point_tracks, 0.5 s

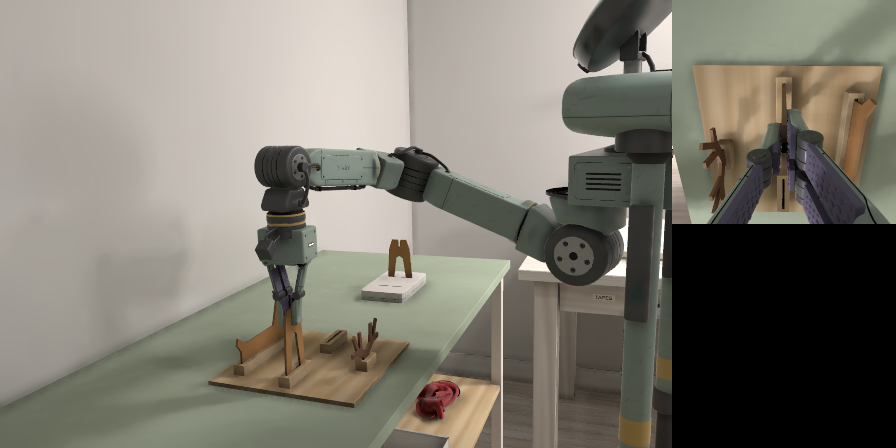R -73 150 1073, 5 98 18, -91 -3 40, 3. Base. Camera 452, -4 -98 -17
0: (286.7, 242.7, 1.052)
1: (297.3, 313.8, 1.068)
2: (284.8, 312.6, 1.078)
base: (0.000, 0.000, 0.000)

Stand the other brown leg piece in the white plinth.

0: (299.1, 212.6, 1.094)
1: (307.7, 281.7, 1.110)
2: (298.2, 280.5, 1.120)
